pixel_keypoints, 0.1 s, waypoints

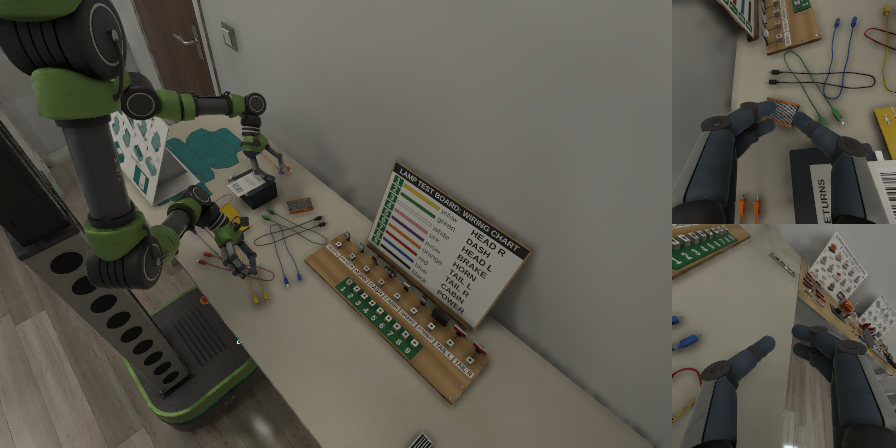R -239 127 1050, 52 83 -21, -42 3 -91, 18, tips 0 -18 146, 12 17 147, -12 17 146. L -204 -170 1303, 57 80 19, -80 59 -10, 18, tips 0 18 146, 12 -17 146, -12 -17 146. Base. Camera 1023, 1 -65 -76

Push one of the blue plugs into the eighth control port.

R392513500417566503407569496t500500500i500500500m500501500 L418380500434430499445418500t500500500i500500500m500500500 B500499497
